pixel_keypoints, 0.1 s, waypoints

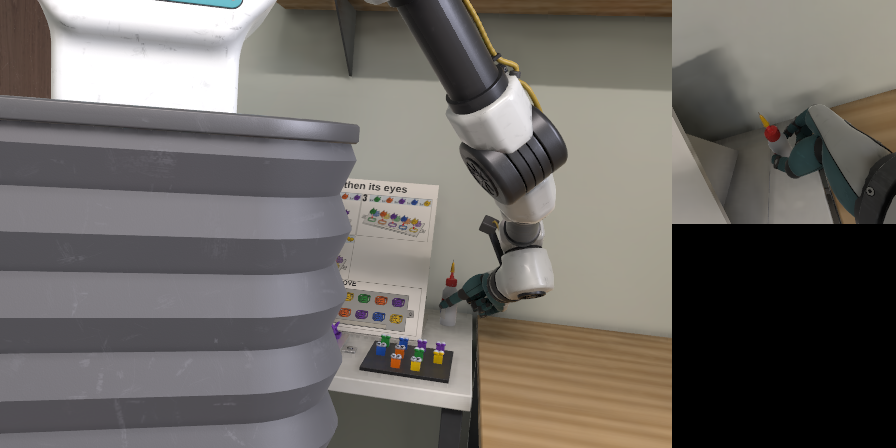R 219 148 1174, -72 45 53, 56 -7 82, 14, tips 15 27 124, 15 67 125, 7 45 63, -10 43 56, -22 42 51. Base. Camera 336, 6 -99 -13

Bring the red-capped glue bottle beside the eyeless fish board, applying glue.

R667568498611608503615605493t500510498i501491498m500500500r500500500l500500500 B501500500
